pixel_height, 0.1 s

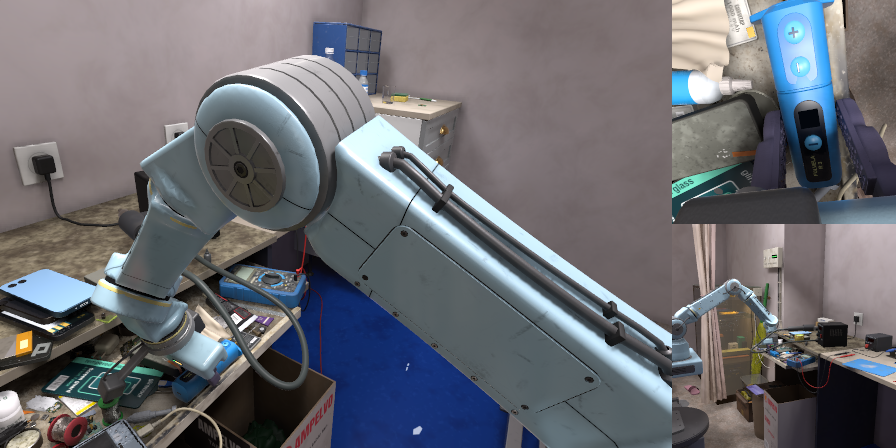R -193 458 463, 16 94 31, 89 0 -46, 36. Base. Camera 481, 3 40 92, 100 -6 0

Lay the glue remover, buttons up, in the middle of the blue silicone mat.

R192366023500500500490
